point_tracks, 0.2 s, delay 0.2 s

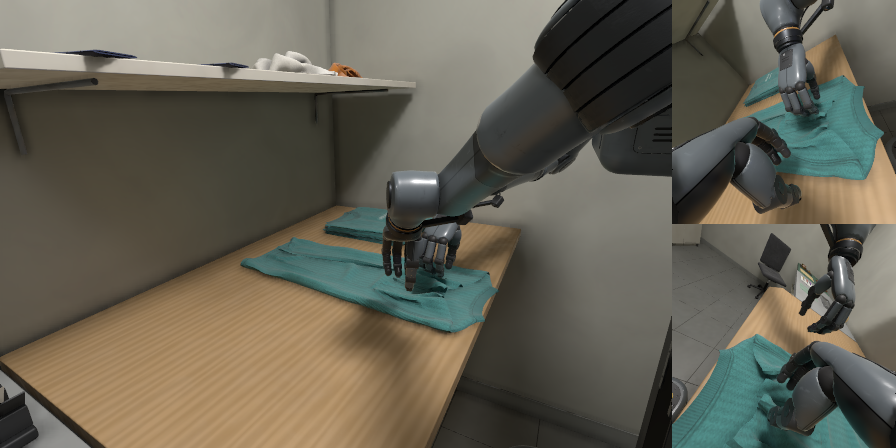R 254 102 882, 3 95 30, -72 23 -66, 34, tips 17 22 124, 26 72 125, 6 72 125, -15 72 121. L 140 103 741, 4 95 32, 1 32 -95, 39, tips 17 -19 124, 26 -75 125, 6 -74 125, -15 -75 121. Base. Camera 1251, -3 -95 -31
0: (445.2, 217.5, 0.845)
1: (448.0, 262.5, 0.899)
2: (436.1, 269.5, 0.864)
3: (0.017, 0.022, 0.124)
4: (0.026, 0.072, 0.125)
5: (0.006, 0.072, 0.125)
6: (-0.015, 0.072, 0.121)
10: (406.8, 217.6, 0.703)
11: (408.4, 281.9, 0.713)
12: (402.8, 268.5, 0.769)
13: (0.017, -0.019, 0.124)
14: (0.026, -0.075, 0.125)
15: (0.006, -0.074, 0.125)
16: (-0.015, -0.075, 0.121)
base: (0.000, 0.000, 0.000)

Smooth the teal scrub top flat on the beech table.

0: (443.9, 228.7, 0.848)
1: (446.2, 272.7, 0.903)
2: (435.5, 280.5, 0.865)
5: (0.006, 0.072, 0.124)
6: (-0.015, 0.071, 0.121)
10: (407.1, 224.3, 0.698)
11: (406.1, 289.1, 0.708)
12: (405.3, 275.2, 0.764)
13: (0.017, -0.018, 0.124)
15: (0.006, -0.075, 0.125)
